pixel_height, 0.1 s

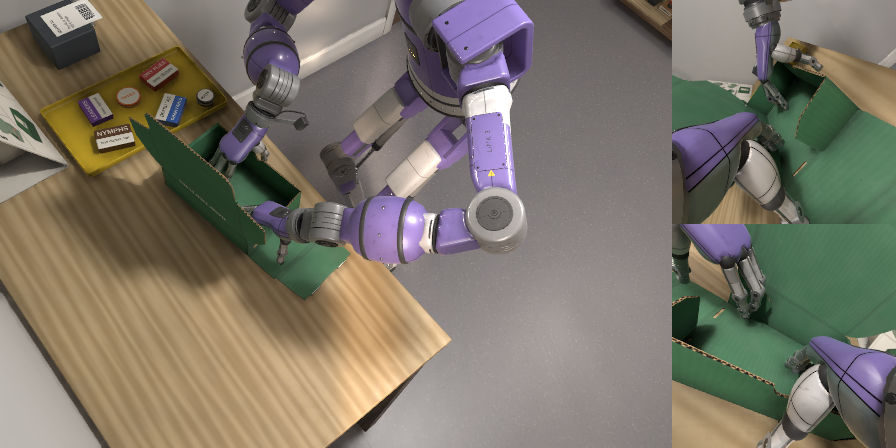R -54 1181 788, 4 100 3, -76 5 -65, 96, tips 16 -9 123, 21 104 125, 4 104 125, -12 107 122. L -2 1167 612, -27 95 -14, 71 10 -70, 94, tips 14 8 124, 21 -101 125, 4 -101 126, -12 -102 121. Base. Camera 1201, 11 87 49, 99 -13 0

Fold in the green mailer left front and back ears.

R243170016502500498500t499498501i500502500m500496502r500500500 L254243034500509500501t500500500i500500500m499499500r497500500 B500500500
